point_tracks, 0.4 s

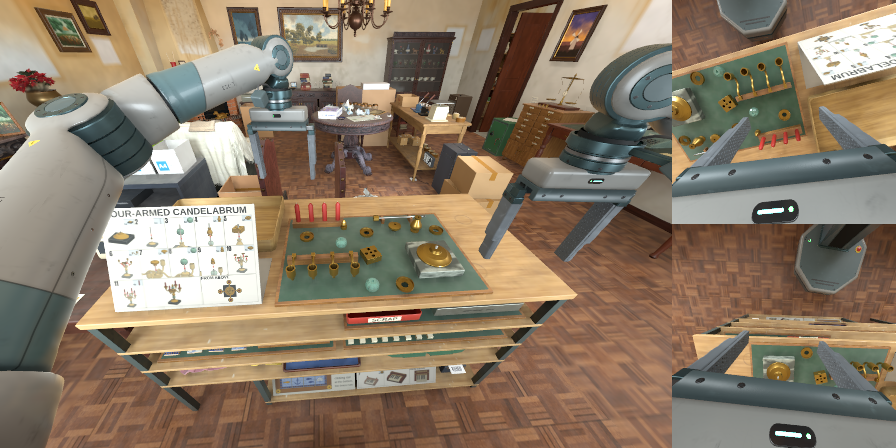R 344 49 406, 0 80 61, -100 -3 3, 128. L -134 -140 622, 0 80 60, -100 -2 3, 128. Base. Camera 1444, 0 -80 -60
0: (565.9, 192.0, 0.334)
1: (566.7, 251.5, 0.404)
2: (482.9, 249.0, 0.409)
10: (280.4, 126.8, 0.549)
11: (260.4, 172.0, 0.624)
12: (313.3, 172.9, 0.619)
base: (0.000, 0.000, 0.000)

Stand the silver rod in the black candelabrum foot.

0: (565.7, 192.1, 0.336)
1: (566.9, 251.5, 0.405)
2: (483.4, 249.2, 0.410)
10: (281.4, 126.7, 0.549)
11: (261.2, 171.9, 0.624)
12: (314.1, 172.9, 0.619)
base: (0.031, -0.082, 0.041)
